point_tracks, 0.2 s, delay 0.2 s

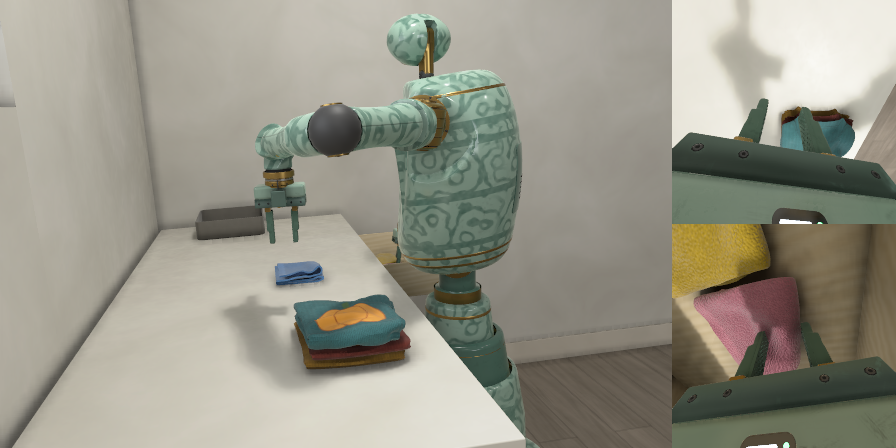R 250 141 2066, -11 98 17, 98 8 17, 44. L -118 30 1300, 6 97 21, 100 -6 -2, 41. Base. Camera 1282, -6 -97 -22
0: (408.9, 229.5, 2.046)
1: (396.0, 261.6, 2.060)
2: (413.1, 262.8, 2.071)
10: (278.6, 183.6, 1.274)
11: (296.5, 235.3, 1.299)
12: (269.6, 236.9, 1.301)
base: (0.000, 0.000, 0.000)

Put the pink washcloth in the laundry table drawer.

0: (406.9, 219.3, 2.036)
1: (397.8, 252.8, 2.052)
2: (414.7, 251.8, 2.066)
10: (278.5, 183.7, 1.274)
11: (296.4, 235.4, 1.299)
12: (269.5, 237.0, 1.301)
